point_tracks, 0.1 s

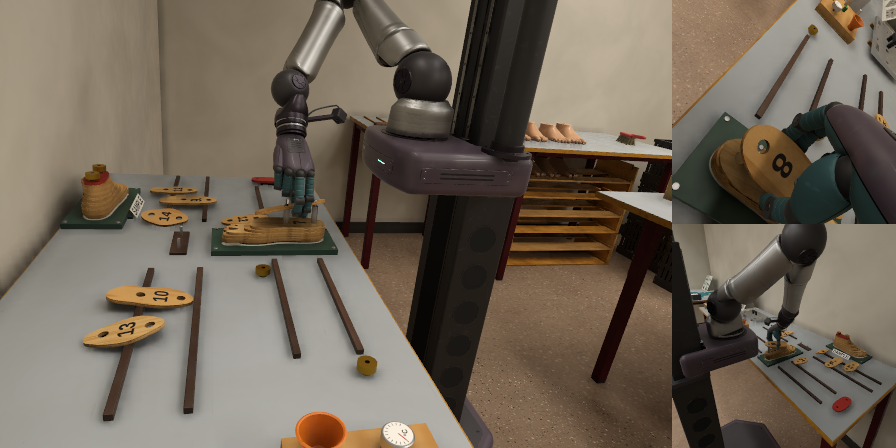R -76 -34 911, -14 91 39, 26 41 -88, 36, tips 16 19 124, 24 72 125, 6 68 123, -10 43 56, -22 42 51. Base. Camera 378, 10 -93 -35
0: (303.2, 146.1, 0.864)
1: (294.0, 200.4, 0.935)
2: (299.3, 211.0, 0.886)
3: (0.016, 0.019, 0.124)
4: (0.024, 0.072, 0.125)
5: (0.006, 0.068, 0.123)
6: (-0.010, 0.043, 0.056)
7: (-0.022, 0.042, 0.051)
base: (0.000, 0.000, 0.000)

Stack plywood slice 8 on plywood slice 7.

0: (303.6, 146.2, 0.863)
1: (294.6, 201.9, 0.927)
2: (298.7, 209.7, 0.892)
3: (0.016, 0.036, 0.121)
4: (0.023, 0.065, 0.124)
5: (0.006, 0.066, 0.123)
6: (-0.010, 0.044, 0.055)
7: (-0.021, 0.041, 0.051)
